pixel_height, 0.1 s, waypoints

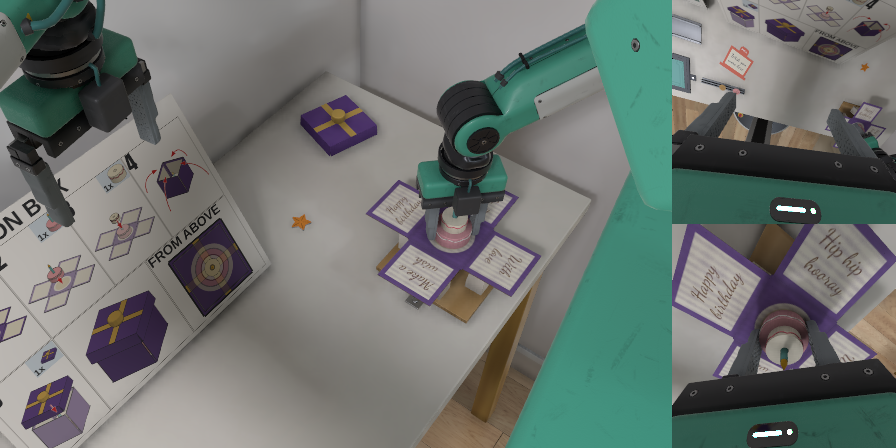R 152 798 647, 0 100 -1, 99 1 13, 52. L -224 475 460, 0 100 0, 51 0 86, 110. Base. Camera 885, -2 77 63, 100 2 0

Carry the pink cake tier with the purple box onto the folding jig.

R453229078500500500498 L105169410500500500500 B500500500
